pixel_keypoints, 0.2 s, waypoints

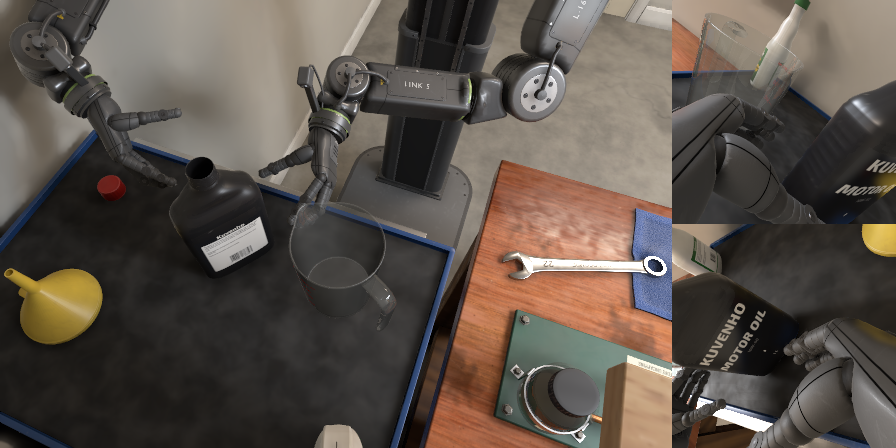R -239 -110 653, 97 11 22, -15 98 14, 81, tips 13 -10 103, 18 89 104, 3 90 105, -11 90 102, -24 88 86. L -82 -42 658, -80 59 7, -51 -75 43, 81, tips 13 8 104, 18 -87 105, 3 -88 105, -10 -86 102, -24 -85 87. Camera 642, -1 -49 -87

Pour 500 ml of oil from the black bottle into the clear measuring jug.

R245366500 L482406488402447486431519490t500492502i500504501m500503500r500501500l500500500
